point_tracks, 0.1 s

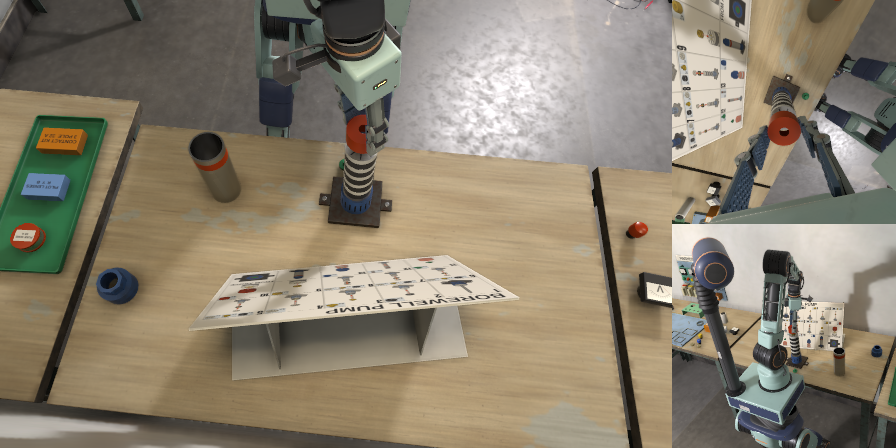R 39 -141 640, 11 32 94, -53 -78 33, 51. Base. Camera 784, 1 -40 -92
0: (357.2, 73.4, 0.527)
1: (375.6, 143.9, 0.628)
2: (348.9, 109.6, 0.651)
base: (0.000, 0.000, 0.000)

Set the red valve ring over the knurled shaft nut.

0: (357.1, 75.1, 0.530)
1: (374.0, 143.2, 0.632)
2: (350.2, 112.6, 0.653)
